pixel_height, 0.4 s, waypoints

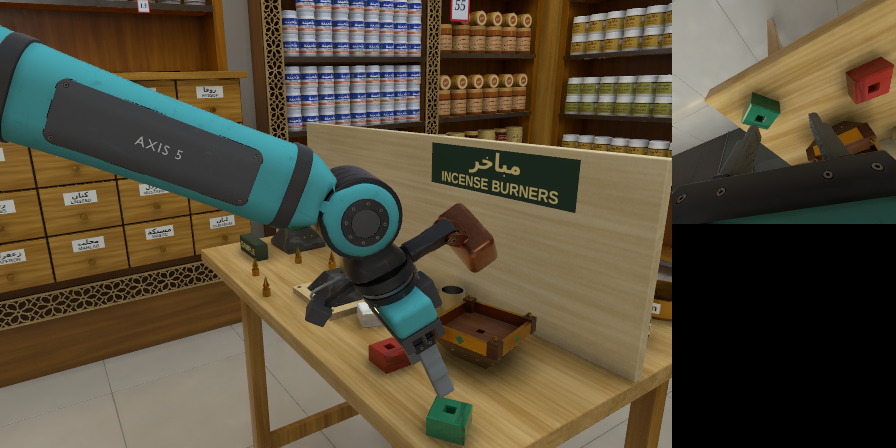R 100 330 522, 39 91 12, -29 -1 96, 62. Camera 395, -1 27 96, 100 3 0

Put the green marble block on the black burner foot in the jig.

R434374065499558501500
